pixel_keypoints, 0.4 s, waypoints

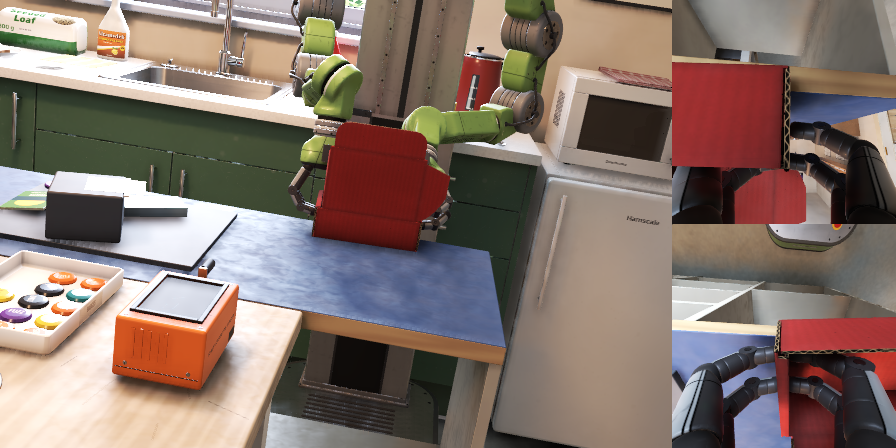R -34 -13 1515, -14 99 9, 99 14 1, 4, tips 18 -10 129, 18 10 129, -18 10 130, -18 -11 130. L 149 -3 1484, -11 75 -65, 99 15 1, 10, tips 19 12 129, 18 -15 129, -18 -7 129, -18 7 130. Base. Camera 452, 14 -95 -29

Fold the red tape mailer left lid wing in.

R490393500475488500485489500t500511493i500483489m500481487r500519488 L588406487603487495564478494t500520502i500479505m500472502r500524502 B500500500
